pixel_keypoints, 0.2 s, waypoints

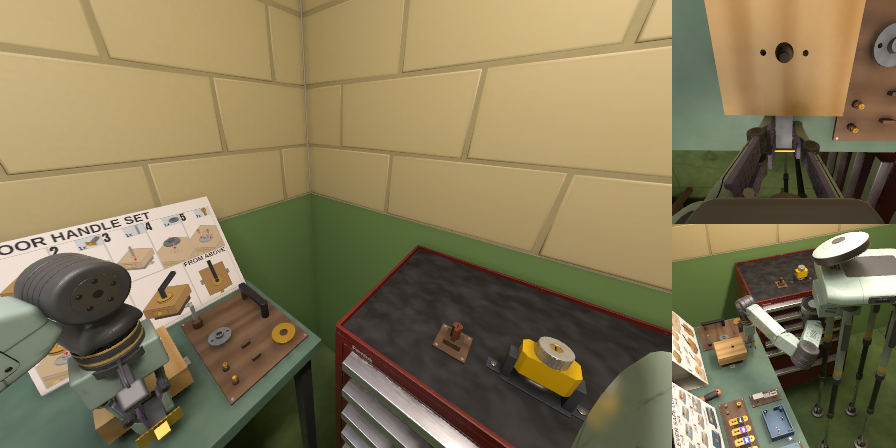R -288 293 353, 0 91 42, 64 -32 69, 19. Base. Camera 475, 0 -91 -42

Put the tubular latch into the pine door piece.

R287699504309781523325765486 B500500500
